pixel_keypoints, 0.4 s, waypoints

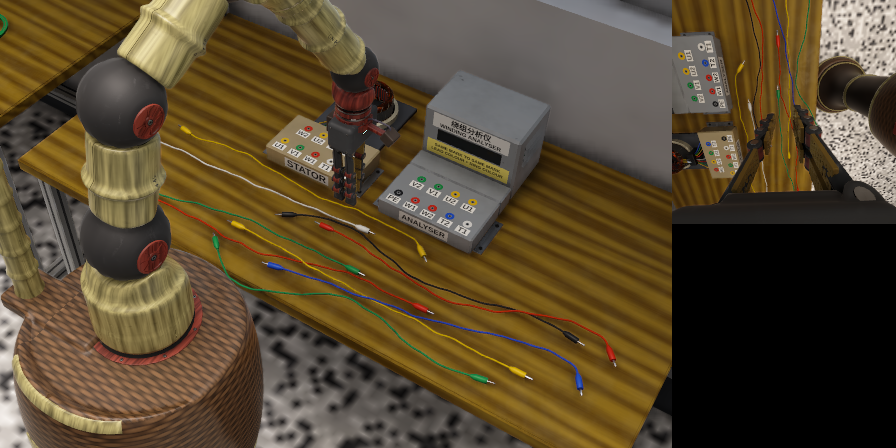R 29 -70 1765, -1 69 72, -55 60 -58, 28. Base. Camera 1511, 1 -68 -73

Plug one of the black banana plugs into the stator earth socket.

R512366508518425508504447508 B500500500
